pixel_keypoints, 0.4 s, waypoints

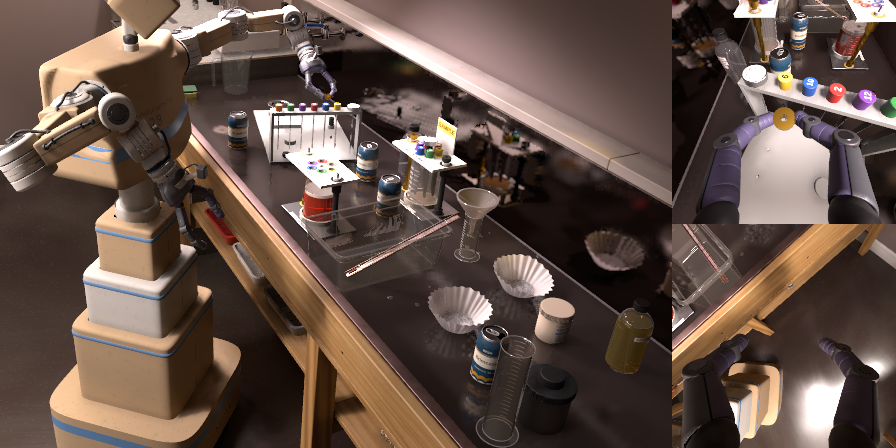R -266 8 1559, 51 73 45, -24 63 -74, 84, tips 0 -51 146, 0 50 146. L -32 -426 2426, 40 87 -28, -84 22 -50, 19, tips 0 18 145, 0 -17 145. Base. Camera 1059, 7 -86 -50

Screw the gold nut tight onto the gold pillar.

R340440500384481501364530498t500500500i500500500 L485242459493292464500291460t500479490i500529486 B500500500
